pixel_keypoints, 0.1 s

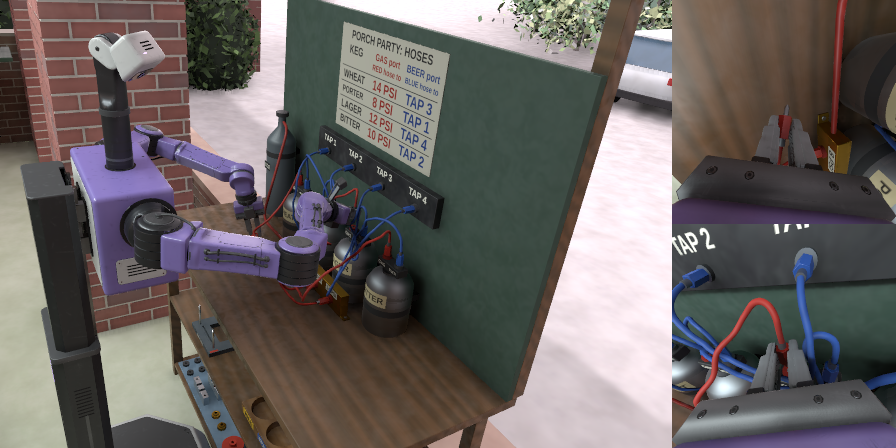R 52 -33 1656, 57 3 82, 77 34 -54, 16. L -275 30 1891, 13 87 48, 98 -20 8, 18. Base. Camera 984, 8 -89 -45

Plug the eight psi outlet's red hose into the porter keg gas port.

R493490506514492503519495508 L402433492417481483412484481 B500500500
